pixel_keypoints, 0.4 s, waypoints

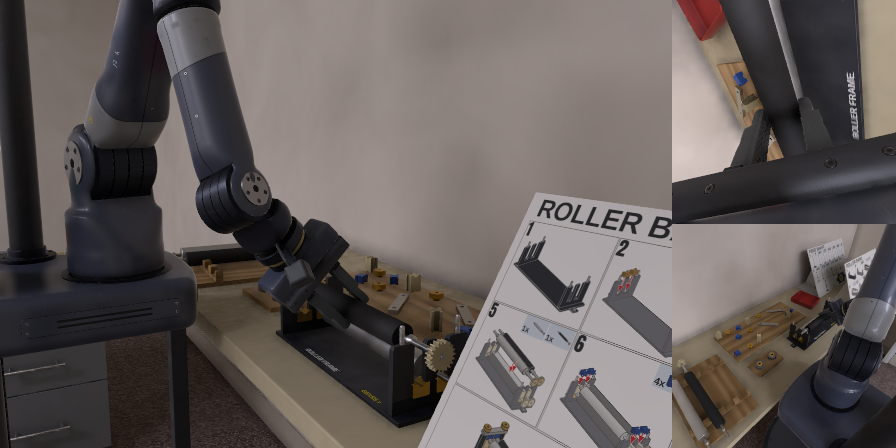R 18 112 813, 61 63 47, -61 76 -22, 32. Base. Camera 337, 0 -99 -17

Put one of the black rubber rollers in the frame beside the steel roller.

R455553503521616501504650504 B500500500
